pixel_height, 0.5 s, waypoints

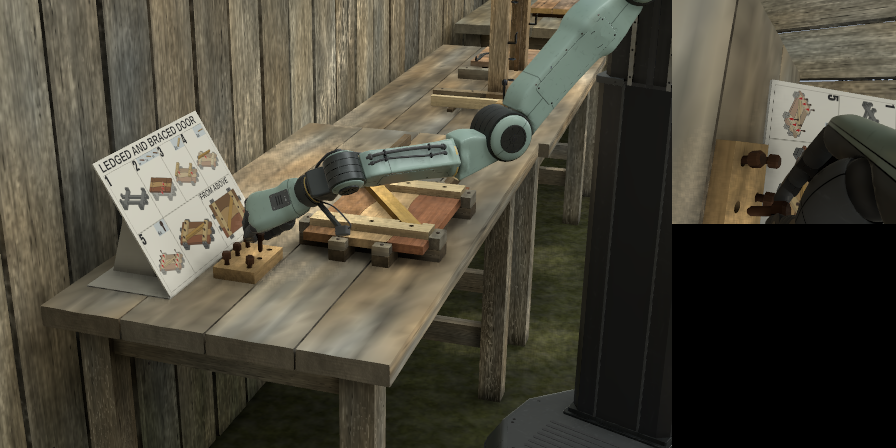R -163 788 1984, -26 67 70, -94 0 -35, 1, tips 19 42 148, 21 72 150, 8 52 81, -13 49 71. Base. Camera 870, 0 36 93, 100 1 0

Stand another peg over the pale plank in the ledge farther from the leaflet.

R284209117496497499499t502523492i504475490m500501495r499503497 B500500500
